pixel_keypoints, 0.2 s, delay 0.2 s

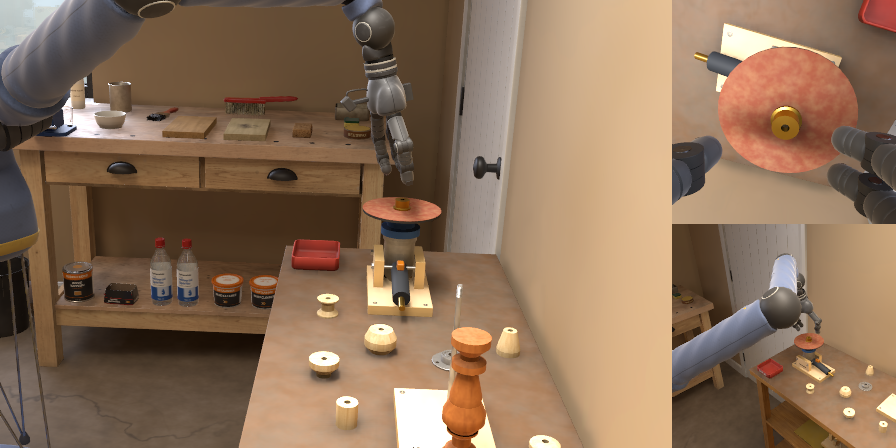R 120 -108 1557, 19 93 30, -18 -27 95, 80, tips 0 -58 177, 15 45 178, -15 45 178. Base. Camera 1504, 4 -95 -32

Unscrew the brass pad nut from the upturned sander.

R562333502556432514572418492t500518500i500488500m500488500 B500500500
